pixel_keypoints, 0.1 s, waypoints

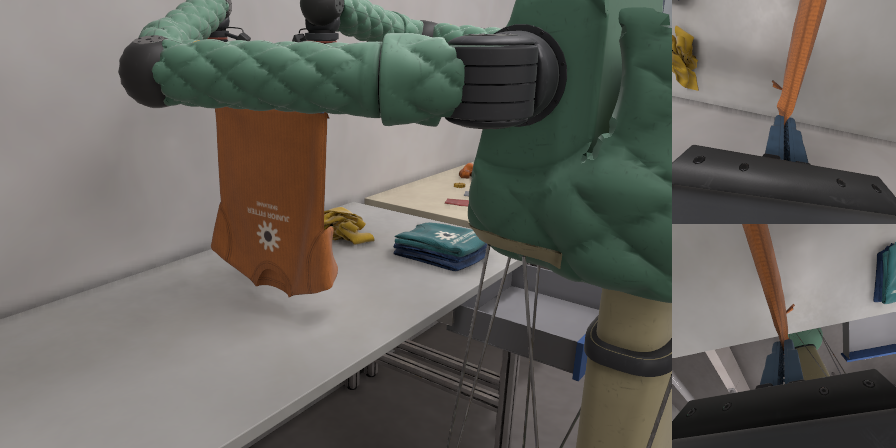R -30 -248 1347, -1 95 31, 64 -23 73, 4. L -290 -315 1552, 0 95 31, -64 23 -73, 4. Base. Camera 1473, 0 -95 -31

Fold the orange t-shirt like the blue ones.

R501231527498317528503316525 L396225524395301525400299521 B500500500
